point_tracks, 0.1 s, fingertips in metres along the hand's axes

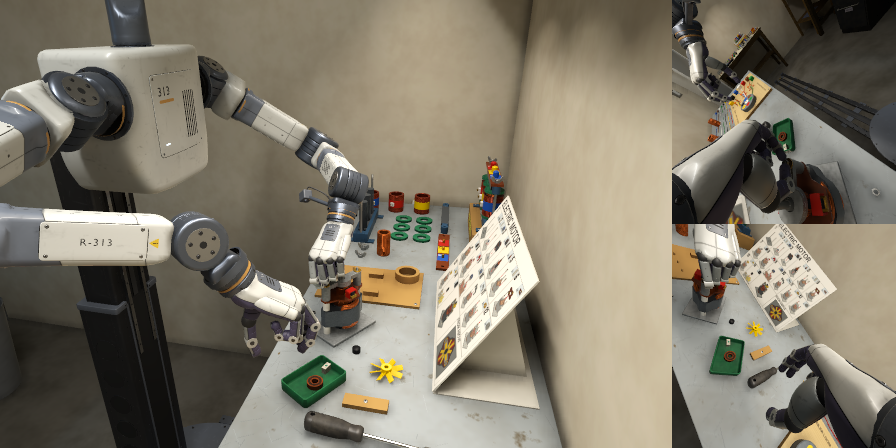R -89 186 710, -1 93 37, 96 -9 26, 54, tips 15 12 124, 24 82 126, 6 81 126, -10 40 66, -21 39 59. L -20 133 990, 7 93 36, 46 -35 81, 0, tips 18 -36 106, 18 -56 108, 7 -44 64, -10 -41 57, -22 -41 52. Base. Camera 644, -1 -92 -39
0: (275.1, 274.9, 0.665)
1: (253.5, 347.4, 0.700)
2: (301.3, 339.7, 0.720)
3 thumb: (0.015, 0.012, 0.124)
4 index: (0.024, 0.082, 0.126)
5 middle: (0.006, 0.081, 0.126)
6 ring: (-0.010, 0.040, 0.066)
7 little: (-0.021, 0.039, 0.059)
10: (320.9, 233.4, 0.946)
11: (327.7, 282.5, 0.998)
12: (323.3, 286.8, 0.982)
13 thumb: (0.018, -0.036, 0.106)
14 index: (0.018, -0.056, 0.108)
15 middle: (0.007, -0.044, 0.064)
16 ring: (-0.010, -0.041, 0.057)
17 little: (-0.022, -0.041, 0.052)
base: (0.000, 0.000, 0.000)

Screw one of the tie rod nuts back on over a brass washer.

0: (275.5, 275.1, 0.665)
1: (254.0, 347.6, 0.700)
2: (301.6, 339.9, 0.720)
3 thumb: (0.015, 0.013, 0.124)
5 middle: (0.006, 0.082, 0.126)
10: (321.0, 233.9, 0.947)
11: (327.8, 283.0, 0.998)
12: (323.4, 287.3, 0.982)
13 thumb: (0.018, -0.036, 0.105)
14 index: (0.019, -0.055, 0.107)
16 ring: (-0.010, -0.042, 0.057)
17 little: (-0.021, -0.041, 0.051)
